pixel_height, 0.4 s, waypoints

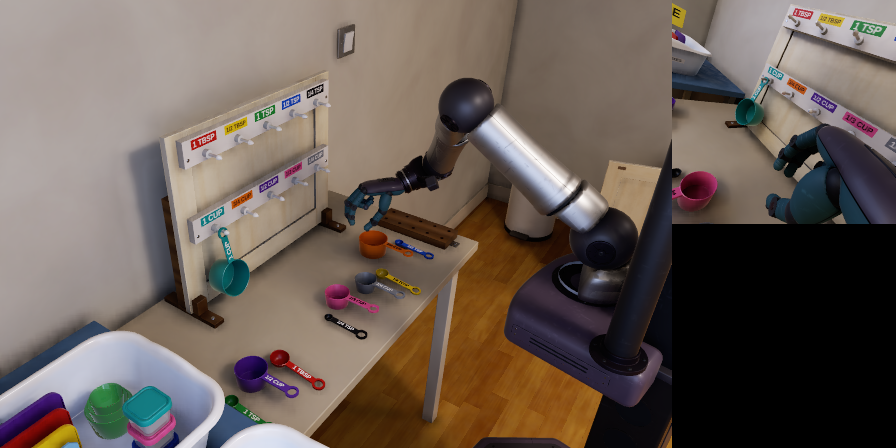R 67 741 1210, -42 87 -25, -90 -43 0, 26, tips 15 26 124, 24 67 125, 6 67 125, -10 40 66, -21 39 60. Base. Camera 904, 1 52 85, 100 -1 0

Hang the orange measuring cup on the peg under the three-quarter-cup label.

R382219141524450481500t500500500i500501500r500500500l500500499 B500500500
